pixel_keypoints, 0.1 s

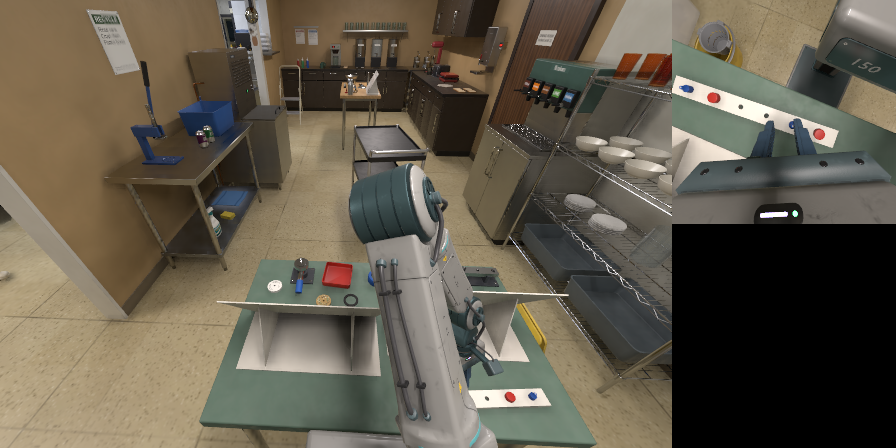R 297 389 625, 14 94 32, -91 26 -34, 27. Base. Camera 795, 0 -80 -61

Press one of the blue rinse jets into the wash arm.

R611690535618740532604752534 B500500500
